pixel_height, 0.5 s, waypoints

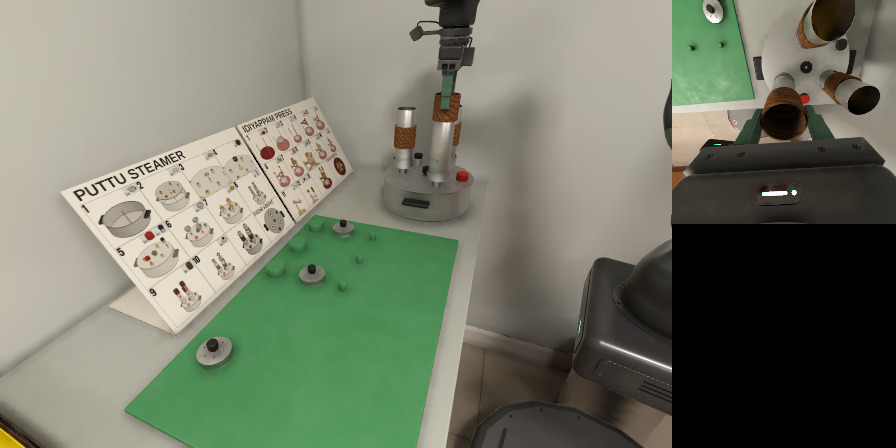R 261 158 837, 0 100 0, 40 0 92, 58. Base. Camera 468, -2 50 86, 100 4 0

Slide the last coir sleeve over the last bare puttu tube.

R442132234500500500490 B500500500
